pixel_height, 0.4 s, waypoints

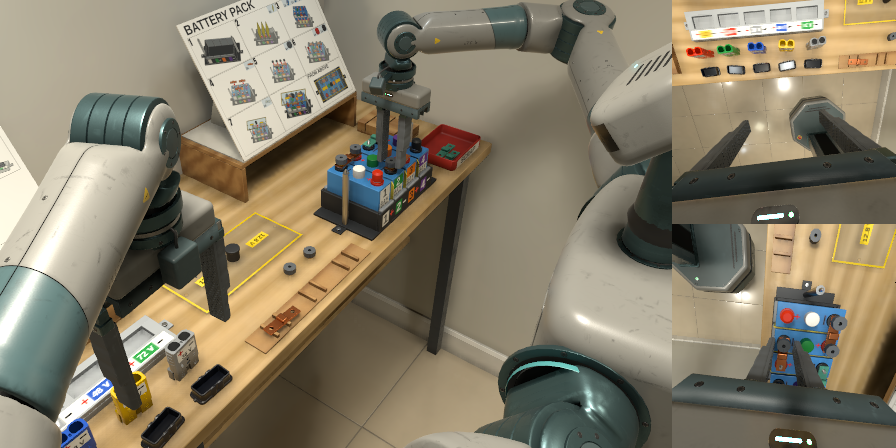R 117 669 1070, 0 100 0, -79 0 61, 33. L -169 511 431, 0 100 0, 53 0 85, 128. Base. Camera 803, 0 62 79, 100 0 0

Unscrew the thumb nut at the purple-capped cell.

R389139160500517500500 L176348292500500500500 B500500500
